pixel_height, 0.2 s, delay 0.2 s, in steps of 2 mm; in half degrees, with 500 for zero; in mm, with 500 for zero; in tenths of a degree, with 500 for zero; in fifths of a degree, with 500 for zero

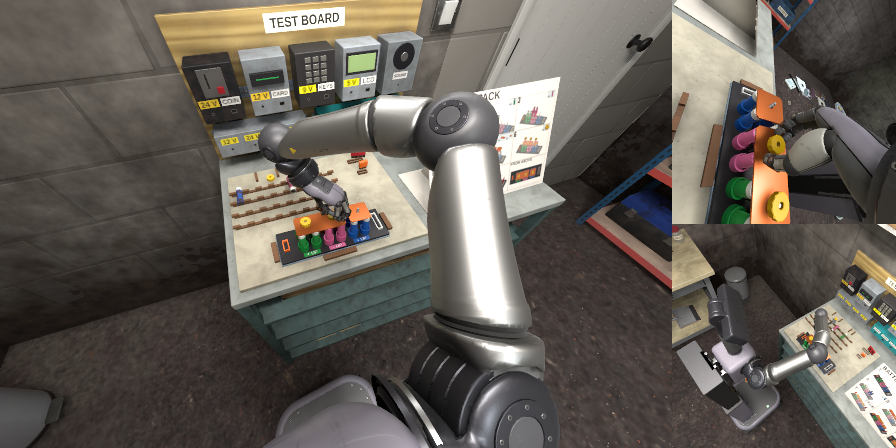R -10 437 373, 0 100 0, 95 1 -31, 28, tips 13 19 105, 20 60 106, 5 60 105, -9 34 55. Base. Head -25 52. Camera 1385, 0 79 61, 100 0 0

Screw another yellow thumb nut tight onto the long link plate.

R331212474499375499501t500500500i500500500m500499500r500500500 B500500500
